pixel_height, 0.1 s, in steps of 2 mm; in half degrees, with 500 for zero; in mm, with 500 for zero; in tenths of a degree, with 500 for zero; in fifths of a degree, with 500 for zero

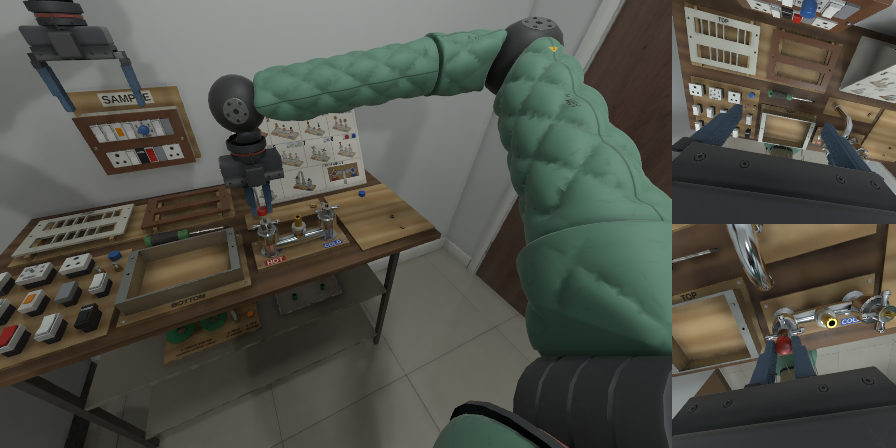R -162 308 442, 0 100 0, 92 0 40, 22. L -470 118 545, 0 100 0, 92 0 39, 110. Base. Head -23 38. Camera 1294, 0 62 78, 100 0 0

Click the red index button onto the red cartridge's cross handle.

R261207492500500500479 L104101588 B500500500
